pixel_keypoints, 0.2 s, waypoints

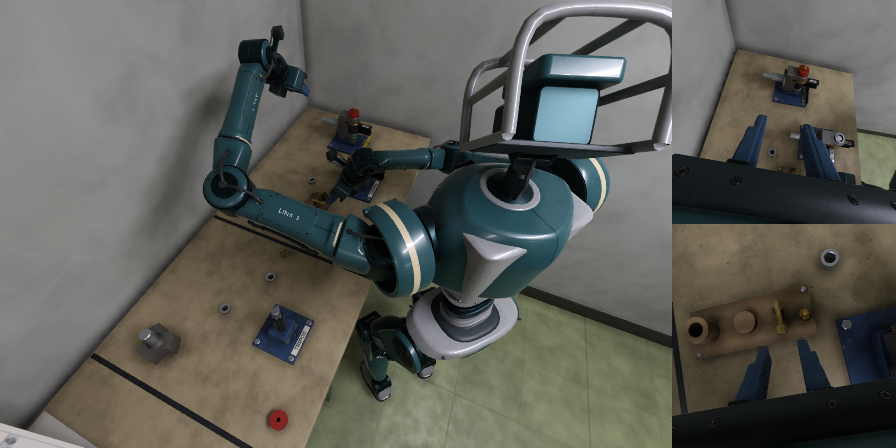R -10 -90 1002, -42 38 83, 41 -73 54, 32. L -104 -372 845, 30 -8 95, 90 36 -26, 40. Base. Camera 819, 0 -60 -80

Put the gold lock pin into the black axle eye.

R513429501493466500499450500 L441273500 B500500500
